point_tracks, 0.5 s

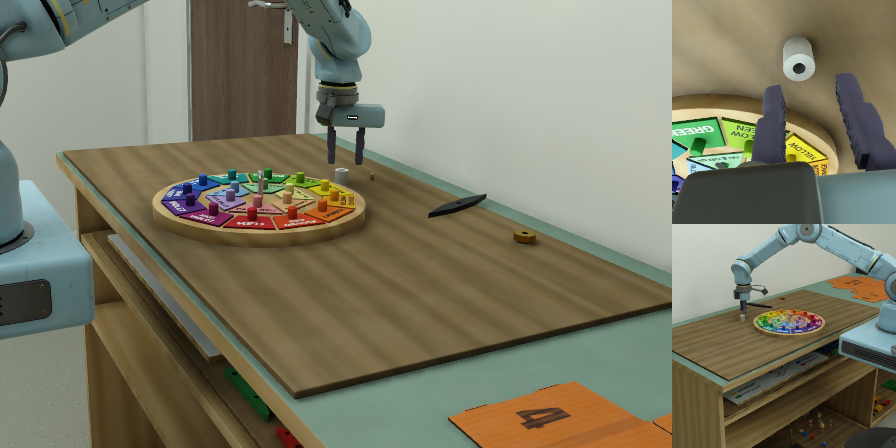R -1 -113 1342, -4 95 30, 100 3 3, 34. Base. Camera 1126, 4 -95 -31
0: (337.0, 82.6, 1.305)
1: (318.1, 154.5, 1.341)
2: (350.2, 155.6, 1.343)
base: (0.000, 0.000, 0.000)

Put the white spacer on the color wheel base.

0: (336.1, 96.3, 1.320)
1: (318.6, 167.1, 1.356)
2: (348.0, 168.1, 1.357)
